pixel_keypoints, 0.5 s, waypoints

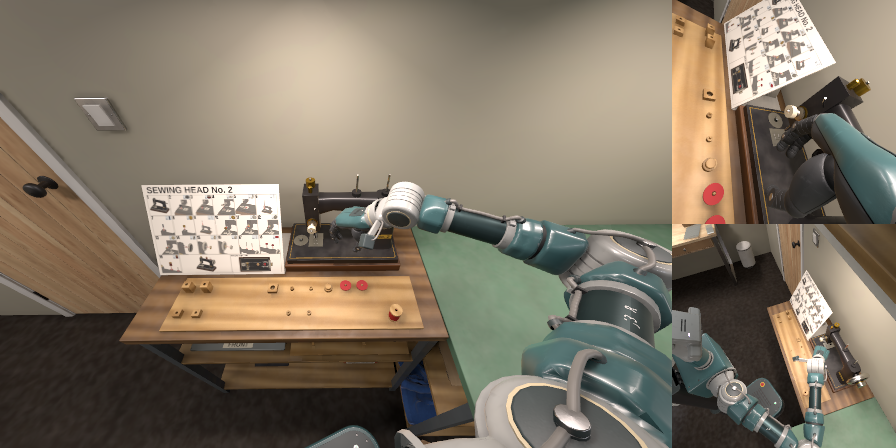R 30 52 615, -4 65 76, -81 -46 36, 42, tips 16 19 124, 24 76 125, 6 76 125, -10 40 65, -21 39 59. Base. Head -21 44. Camera 653, 0 -72 -69

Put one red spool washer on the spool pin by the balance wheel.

R509546641514595596502570623t500496501i500502500m500503501r500500502l500500501 B500500500
